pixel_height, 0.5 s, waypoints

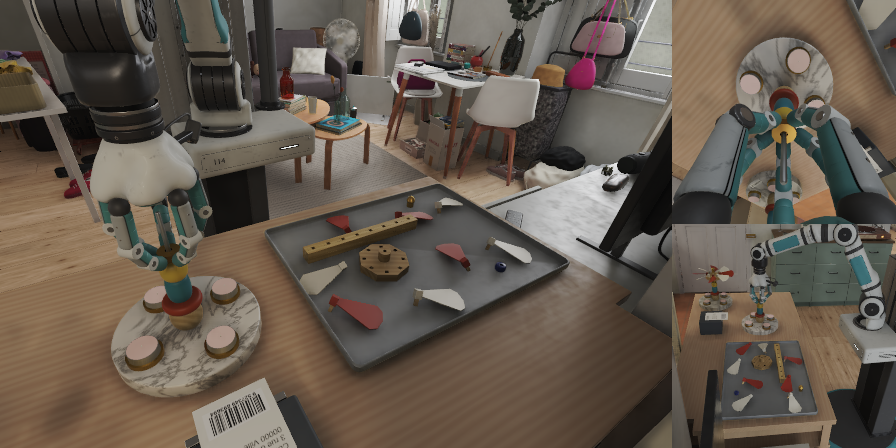R -198 276 344, 0 100 1, 40 1 -91, 20, tips 0 -19 146, 19 -7 146, 11 14 146, -11 14 146, -18 -6 146. Base. Camera 431, 2 56 83, 100 -3 0

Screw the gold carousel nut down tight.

R168249155500619500485t500511494i482506490m489487490r512488491l517502490 B500500500
